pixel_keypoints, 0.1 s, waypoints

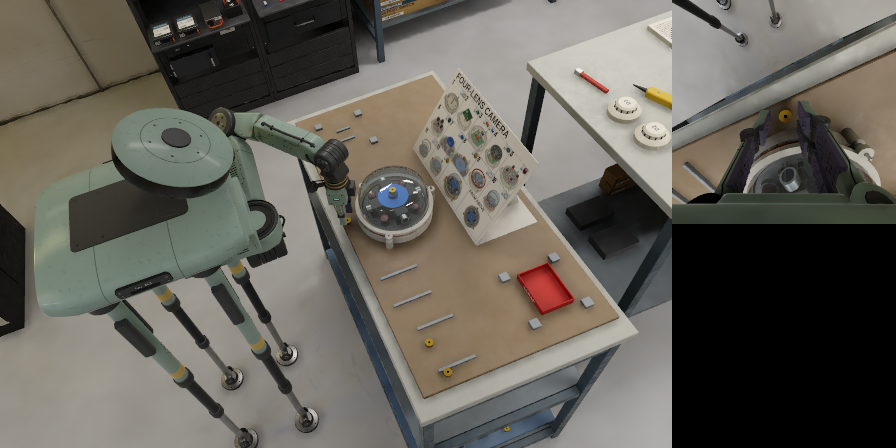R 23 -29 1585, 14 59 80, 10 -81 58, 34. Base. Camera 1312, -14 -59 -80

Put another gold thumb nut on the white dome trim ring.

R501445500506495500508473500 B500500500
